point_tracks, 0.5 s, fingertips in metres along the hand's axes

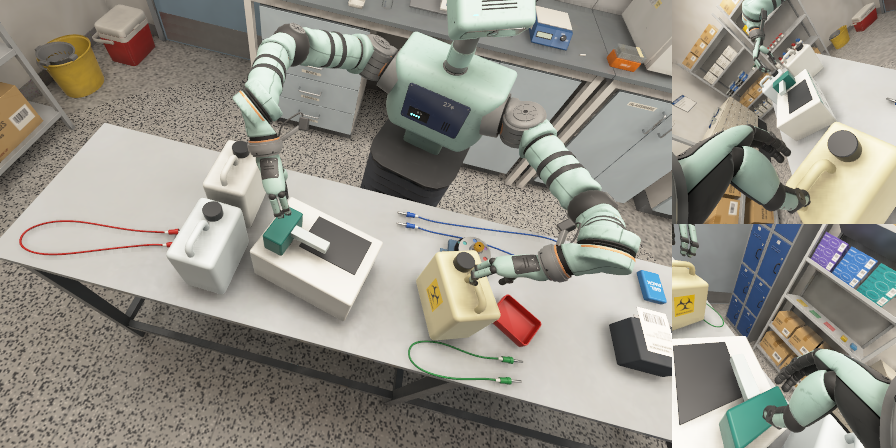R -108 -44 717, 10 52 85, 4 85 -52, 28, tips 12 19 104, 20 60 105, 5 60 105. L 310 113 683, -11 52 85, 99 9 8, 45, tips 13 -10 105, 20 -68 106, 6 -68 105. Base. Camera 853, 11 -52 -85
0: (268.8, 165.2, 0.615)
1: (284.5, 193.4, 0.729)
2: (283.6, 211.9, 0.704)
3 thumb: (0.012, 0.019, 0.104)
4 index: (0.020, 0.060, 0.105)
5 middle: (0.005, 0.060, 0.105)
10: (523.1, 252.5, 0.581)
11: (503.7, 280.2, 0.685)
12: (472.9, 277.6, 0.680)
13 thumb: (0.013, -0.010, 0.105)
14 index: (0.020, -0.068, 0.106)
15 middle: (0.006, -0.068, 0.105)
base: (0.000, 0.000, 0.000)

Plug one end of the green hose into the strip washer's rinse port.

0: (268.7, 165.2, 0.615)
1: (284.4, 193.4, 0.729)
2: (283.5, 212.0, 0.704)
3 thumb: (0.013, 0.019, 0.104)
10: (509.3, 261.2, 0.604)
11: (493.0, 286.6, 0.708)
12: (463.1, 284.3, 0.704)
13 thumb: (0.012, -0.011, 0.105)
14 index: (0.020, -0.067, 0.106)
